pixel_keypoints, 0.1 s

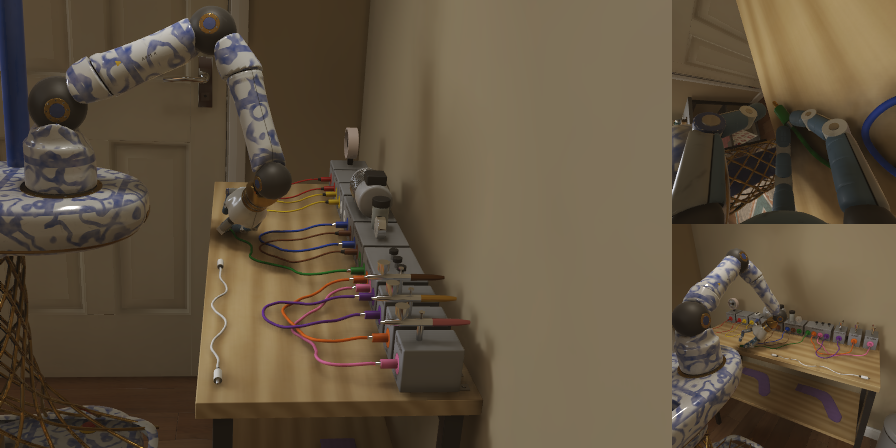R -237 0 1781, -45 34 83, 26 94 -24, 25, tips 0 -32 146, 12 10 147, -12 6 147. Base. Camera 660, 6 -93 -35

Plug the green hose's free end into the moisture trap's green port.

R414474500393490499396514500t500500500i499494499m502502500 B500500500
